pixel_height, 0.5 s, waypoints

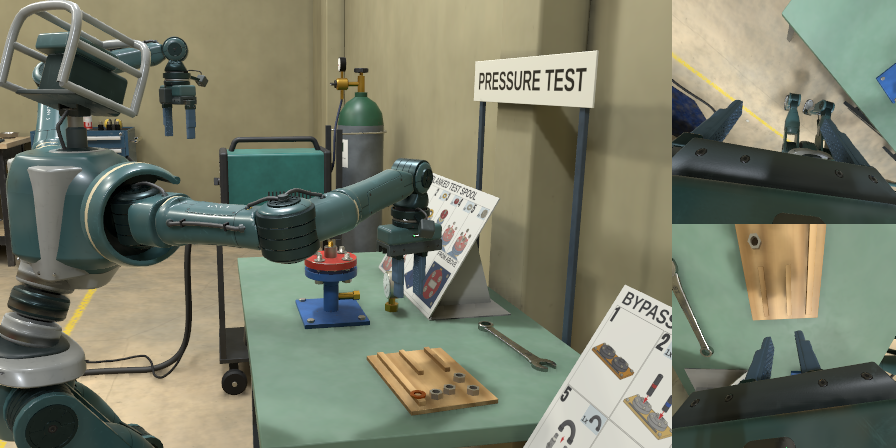R 133 365 1152, 0 100 1, -90 1 -44, 30. L -405 121 1711, 0 100 0, 65 0 -76, 110. Base. Camera 499, 0 21 98, 100 0 0

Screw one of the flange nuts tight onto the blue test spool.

R458343072500469499500 L179132378 B500500500
